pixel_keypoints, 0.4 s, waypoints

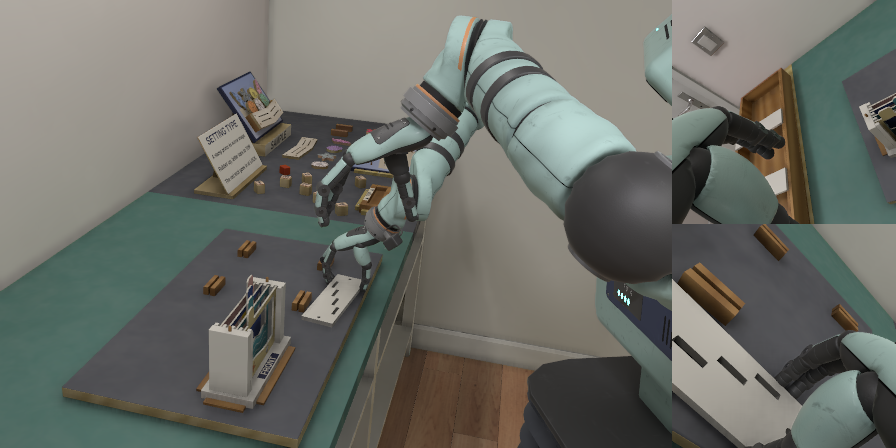R 18 102 1267, -6 92 39, -92 -20 33, 50, tips 13 7 105, 18 69 106, 3 70 105. L 36 -12 786, -6 92 39, 99 -1 16, 81, tips 13 10 103, 18 -88 105, 3 -90 105. Base. Camera 622, 6 -92 -39

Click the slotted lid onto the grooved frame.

R514437469523539472494529468t502529494i499481496m500490498 L541324500575482500486483500t500500500i500499500 B500500500
